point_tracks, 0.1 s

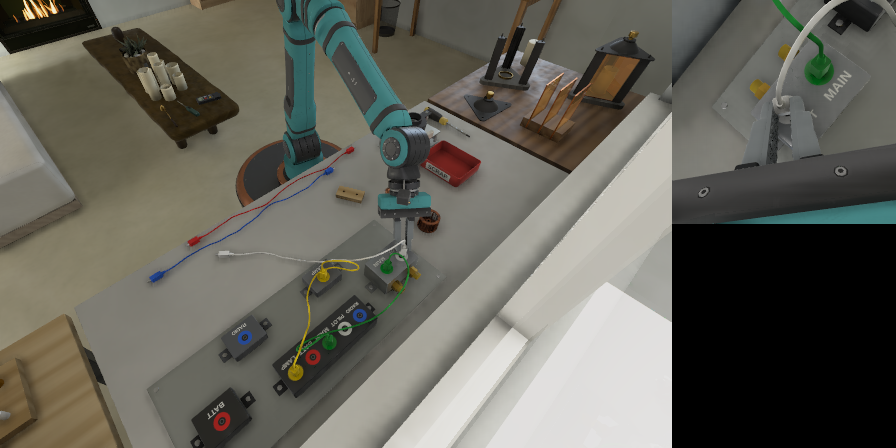R 157 50 778, 4 96 28, -100 5 -2, 13. Camera 1533, -1 -62 -78
0: (402.9, 193.7, 0.745)
1: (409.1, 243.9, 0.778)
2: (395.1, 244.6, 0.778)

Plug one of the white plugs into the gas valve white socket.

0: (402.0, 197.4, 0.754)
1: (405.3, 246.9, 0.788)
2: (396.9, 247.3, 0.788)
